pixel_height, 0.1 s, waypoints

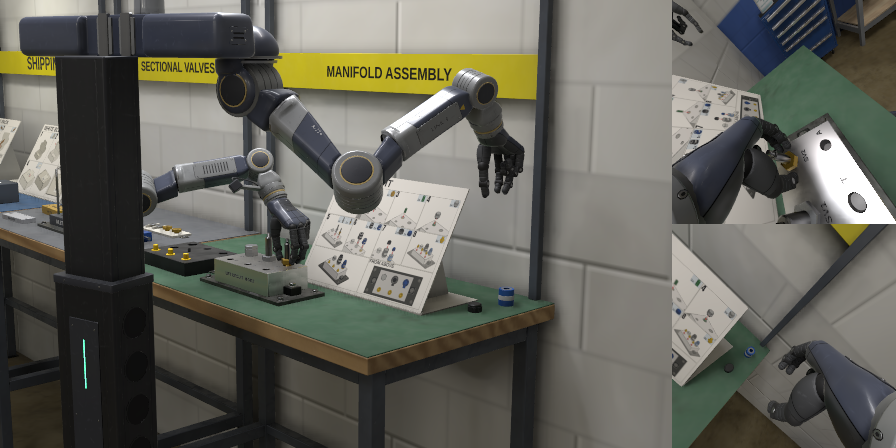R 323 280 1914, 0 100 0, 62 0 78, 49, tips 15 15 124, 24 79 125, 6 79 125, -10 40 66, -21 39 60. L -115 484 2192, -1 100 0, -72 -1 69, 36, tips 15 -22 125, 24 -72 126, 7 -72 126, -10 -41 65, -21 -40 58. Base. Camera 571, 0 18 98, 100 0 0

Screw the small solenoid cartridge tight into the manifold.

R493188290500500500500t500500500i500500500m500500500r500500500l500500500 L286256086501399500501t500501500i500500500m500500500r500500500l500501501 B500500500
